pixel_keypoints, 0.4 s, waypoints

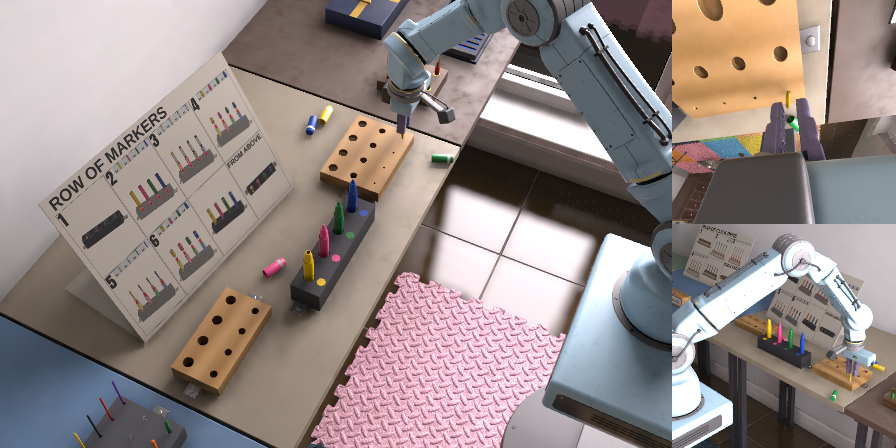R 129 -191 1596, -1 61 79, 44 -71 56, 13. Base. Camera 1207, 0 -61 -79

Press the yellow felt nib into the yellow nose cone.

R570286503 B500500500
